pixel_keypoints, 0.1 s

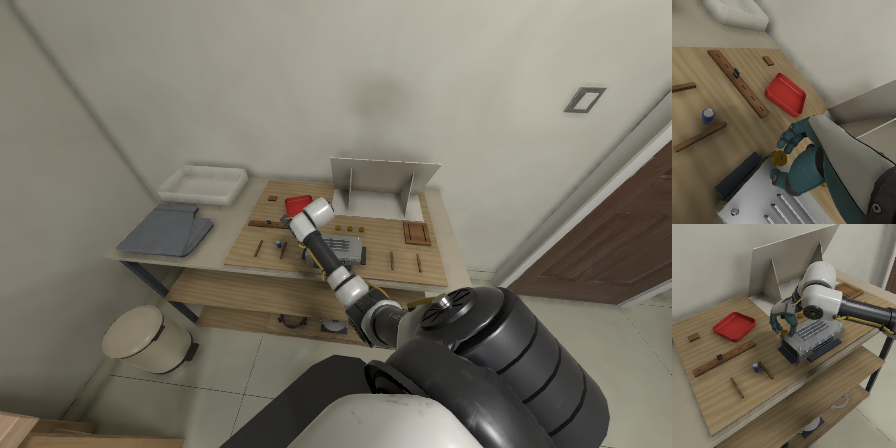R -88 32 857, -1 70 72, -23 -70 68, 31, tips 15 24 124, 24 70 125, 7 69 125, -10 41 65, -21 38 58. Base. Head -39 45. Camera 719, 0 -70 -72

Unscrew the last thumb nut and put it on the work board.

R473476501473520496478503505t500499500i501500499m500500500r500500501l500501501 B500500500
